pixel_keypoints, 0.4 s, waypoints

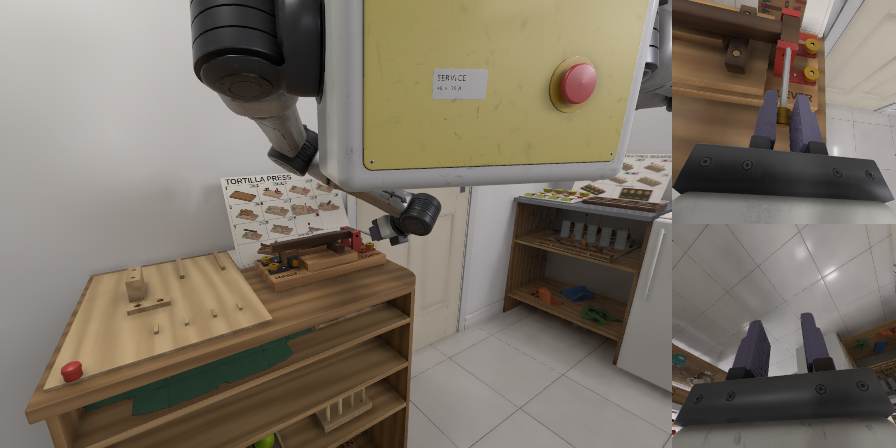R 450 -136 817, 2 96 26, -10 -26 96, 35. L 115 24 827, -44 26 86, 86 -15 48, 17. Base. Camera 367, -2 -97 -26

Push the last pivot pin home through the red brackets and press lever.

R670354500 L567502505543518500537519509 B500500500
